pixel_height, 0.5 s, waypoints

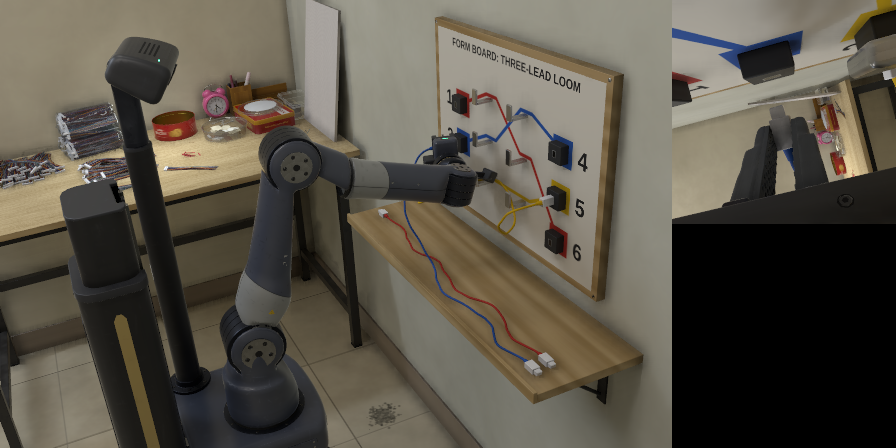R 170 622 1542, -3 5 100, 4 100 -5, 15. Base. Camera 844, -4 45 89, 100 9 0

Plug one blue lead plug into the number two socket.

R442147222505503506485 B500500500
